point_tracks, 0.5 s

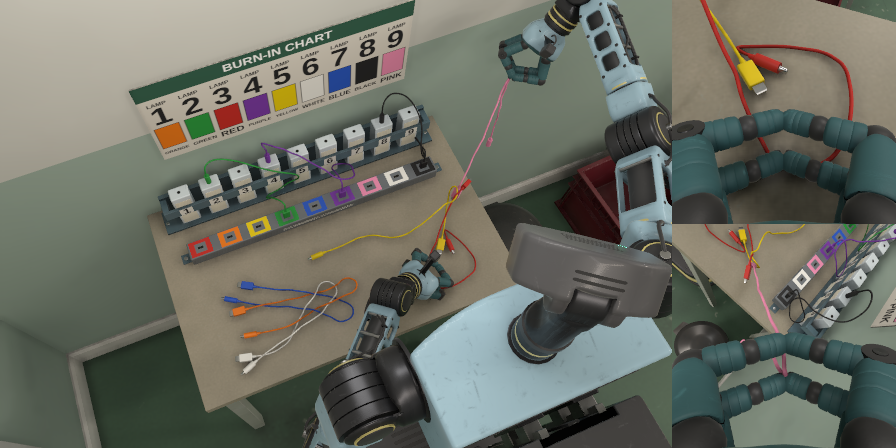R 361 -305 1271, -49 59 64, -84 -52 -15, 0, tips 19 -4 109, 19 6 110, -19 6 110, -19 -5 109. L 227 104 1391, 53 -18 83, 69 66 -30, 0, tips 19 5 109, 19 -6 109, -19 -6 107, -19 5 108. Base. Camera 2125, -1 -41 -91
0: (549.3, 31.1, 1.194)
1: (512.1, 79.6, 1.272)
2: (504.5, 74.2, 1.269)
3: (0.019, -0.004, 0.109)
4: (0.019, 0.006, 0.110)
5: (-0.019, 0.006, 0.110)
6: (-0.019, -0.005, 0.109)
10: (411.8, 282.6, 1.292)
11: (437.6, 271.6, 1.388)
12: (431.1, 265.7, 1.394)
13: (0.019, 0.005, 0.109)
14: (0.019, -0.006, 0.109)
15: (-0.019, -0.006, 0.107)
16: (-0.019, 0.005, 0.108)
base: (0.000, 0.000, 0.000)

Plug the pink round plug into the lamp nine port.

0: (549.5, 27.2, 1.182)
1: (512.0, 77.0, 1.258)
2: (504.3, 71.6, 1.255)
3: (0.019, 0.002, 0.104)
4: (0.019, -0.005, 0.101)
5: (-0.019, -0.004, 0.101)
6: (-0.019, 0.004, 0.102)
10: (411.8, 283.7, 1.294)
11: (437.6, 272.8, 1.390)
12: (431.1, 266.9, 1.396)
13: (0.019, 0.000, 0.105)
14: (0.019, 0.002, 0.103)
15: (-0.019, 0.001, 0.103)
16: (-0.019, -0.001, 0.103)
